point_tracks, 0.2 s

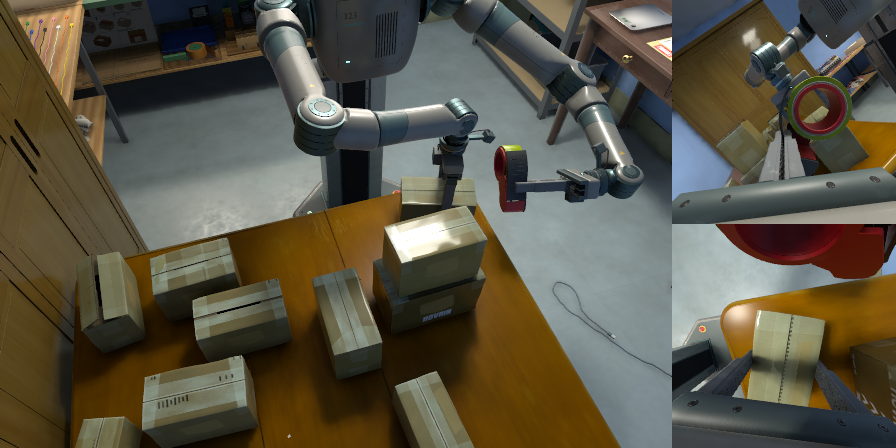R 294 -81 1324, 4 64 77, -7 77 -64, 104. L 455 -93 1204, -100 5 2, 0 -32 95, 3. Base. Camera 1085, -4 -64 -77
0: (448.8, 160.9, 1.232)
1: (441.2, 177.3, 1.363)
2: (444.3, 210.3, 1.284)
10: (566.8, 183.0, 1.202)
11: (516.6, 184.5, 1.215)
12: (519.9, 186.8, 1.193)
base: (0.000, 0.000, 0.000)

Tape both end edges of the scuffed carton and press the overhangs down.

0: (448.4, 160.7, 1.232)
1: (449.7, 178.9, 1.358)
2: (434.8, 208.2, 1.290)
10: (567.4, 176.4, 1.204)
11: (517.3, 177.2, 1.216)
12: (520.0, 179.1, 1.197)
